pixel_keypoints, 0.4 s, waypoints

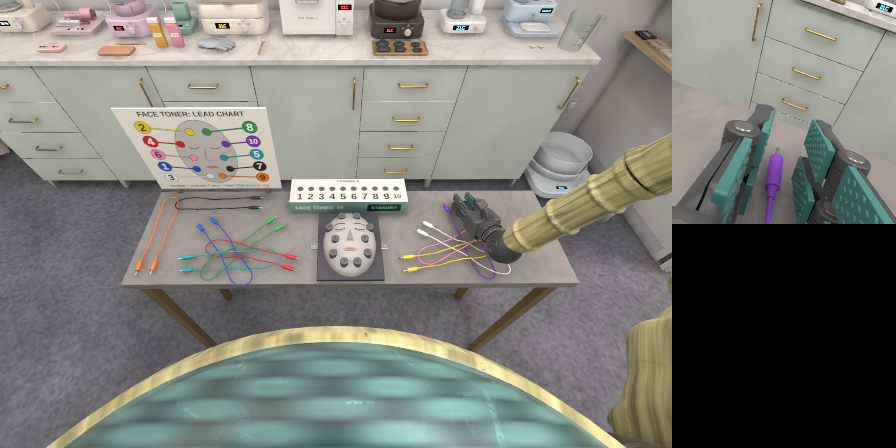R 401 -68 1009, -14 -55 82, 99 -12 9, 26. Base. Camera 808, 0 -60 -80

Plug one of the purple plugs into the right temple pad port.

R644501509617471507630468508 B500500500
